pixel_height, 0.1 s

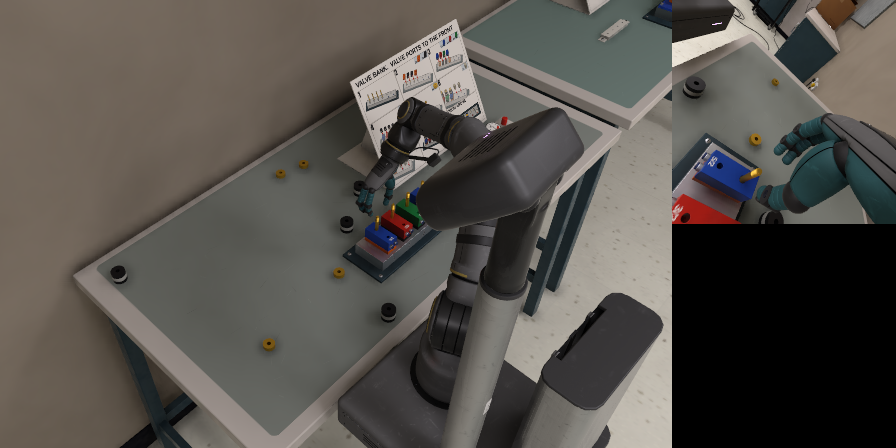R 90 1029 1065, 1 100 -1, -81 0 -59, 35, tips 13 15 104, 20 63 105, 5 63 105. Base. Camera 1173, 0 71 70, 100 0 0

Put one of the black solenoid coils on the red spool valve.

R365199134501546500501t500500500i500500500m500500500 B500500500
